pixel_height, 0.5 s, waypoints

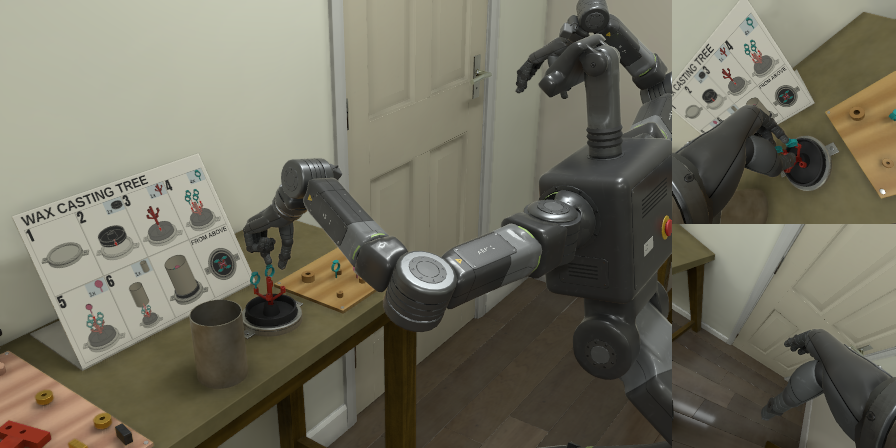R 493 506 1883, 0 100 0, -78 0 62, 96, tips 15 -12 123, 21 106 124, 4 106 125, -13 107 122, -28 104 102. L -144 671 1328, 0 100 0, 81 0 -59, 8, tips 15 -30 125, 15 -63 126, 6 -43 74, -10 -40 66, -22 -39 59. Base. Camera 787, -2 41 91, 100 4 0

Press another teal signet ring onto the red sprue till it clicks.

R541090281 L274266101500500500501t500500500i500500500m500500500r500500500l500500499 B500500500
